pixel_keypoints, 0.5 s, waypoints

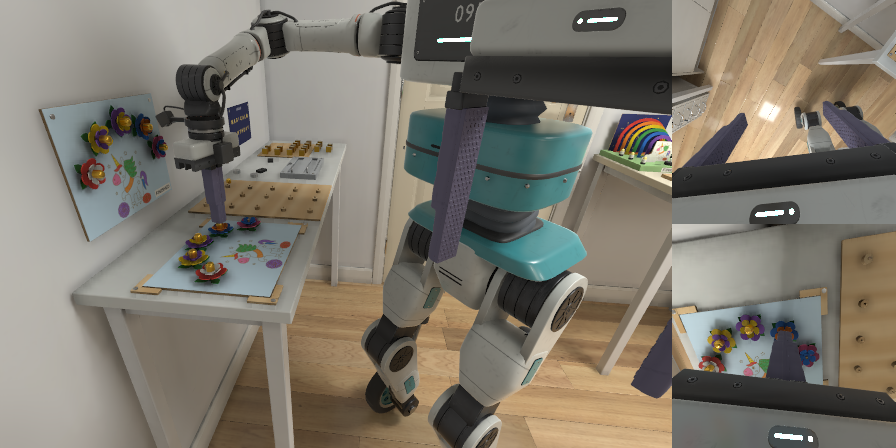R -249 -16 692, -3 89 45, 37 -40 83, 0. L 127 44 217, -2 89 45, -54 -39 75, 128. Base. Camera 352, 2 -89 -45

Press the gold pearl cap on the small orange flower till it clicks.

R375406507376495494390483520 L750313500600528500828721500 B500500500
